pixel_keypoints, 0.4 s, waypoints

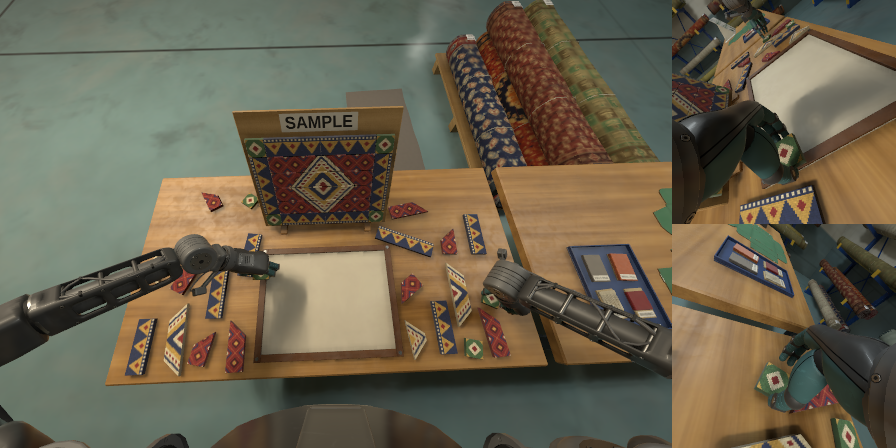R 498 230 693, 0 36 93, 91 39 -15, 55, tips 15 11 124, 24 82 125, 6 82 125, -10 40 66. L -233 151 700, -8 37 93, -99 3 -10, 45, tips 15 -16 124, 24 -76 125, 6 -76 125, -10 -43 56. Base. Head 0 69. Camera 1567, 0 -36 -93

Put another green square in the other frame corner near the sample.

R689605500645600501673618499t500500500i500500500m500501500r500500500 L421553505424555517437568499t501485497i499507499m500507498r500500500 B500500500
